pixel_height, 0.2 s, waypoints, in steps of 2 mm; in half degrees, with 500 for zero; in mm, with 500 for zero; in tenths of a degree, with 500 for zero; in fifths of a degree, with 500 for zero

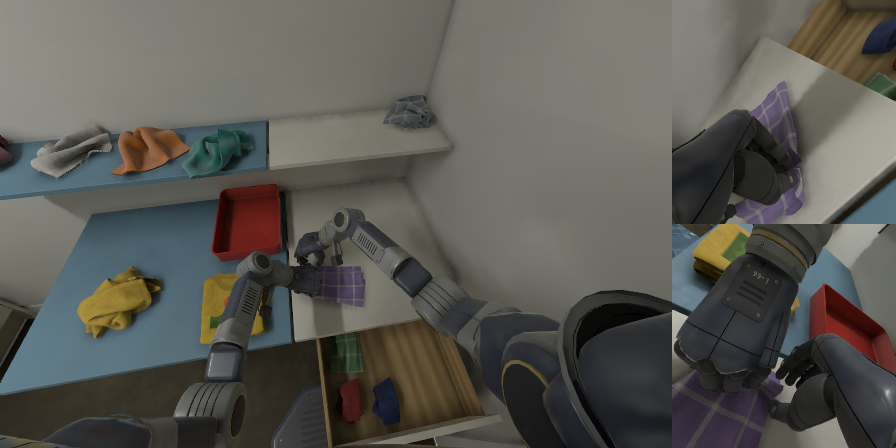R -81 734 407, 0 100 -1, -100 0 4, 25, tips 15 26 125, 21 67 125, 4 67 125, -13 67 122, -27 69 109. L -79 771 325, 6 98 17, -100 6 0, 0, tips 13 -33 124, 17 -47 124, 4 -46 125, -12 -47 122, -27 -49 109. Base. Head -10 52. Camera 1549, 0 79 61, 100 0 0

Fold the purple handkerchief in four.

R312257413498508500501t500500500i500500500m500501500r500500500l500500500 L311291388t504481494i502511495m501506497r500500500l500500500 B500500500
